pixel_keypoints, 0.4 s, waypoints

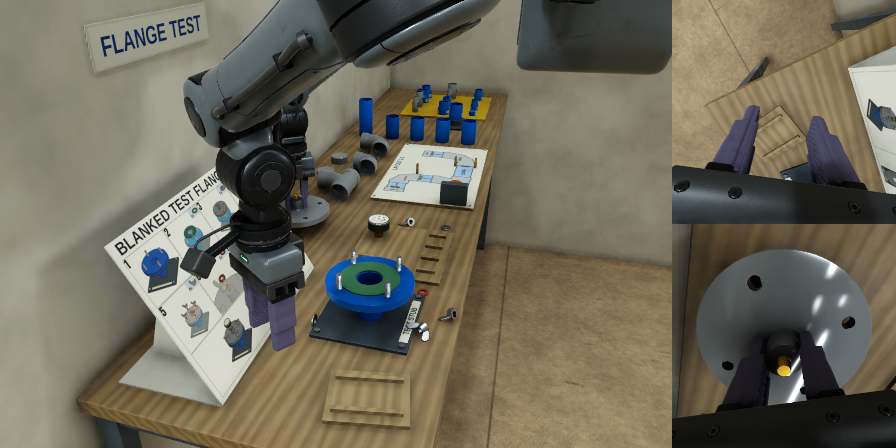R -99 -54 1369, 3 89 45, 98 -12 16, 31. L -80 127 683, 3 89 45, -59 -35 73, 47. Base. Camera 636, -3 -89 -45

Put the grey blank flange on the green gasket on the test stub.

R488379405485455411495453408 L426525500 B500500500
